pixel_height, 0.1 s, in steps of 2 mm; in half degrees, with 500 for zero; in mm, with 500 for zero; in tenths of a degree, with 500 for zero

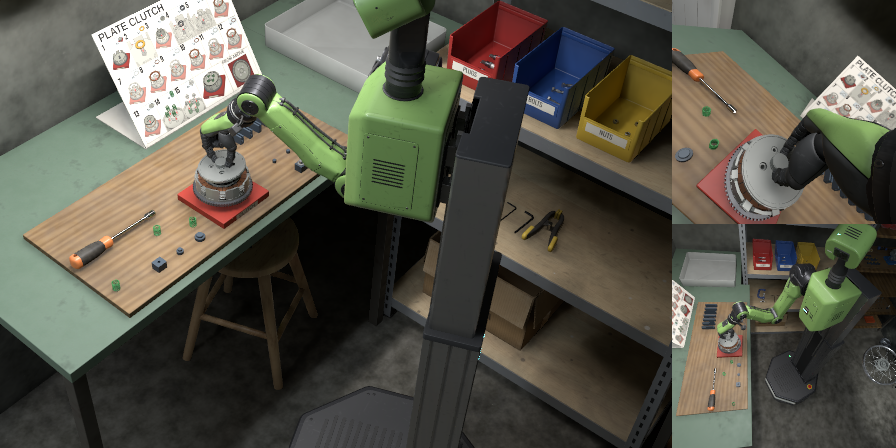R -208 1336 1609, 6 100 -3, -86 7 50, 11, tips 15 28 124, 15 64 126, 6 45 63, -10 42 56. Base. Camera 2317, 3 69 73, 100 -4 0

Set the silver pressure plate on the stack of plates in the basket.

R221159490502499504489t502517495i503483494m500500500r500499501 B500500500
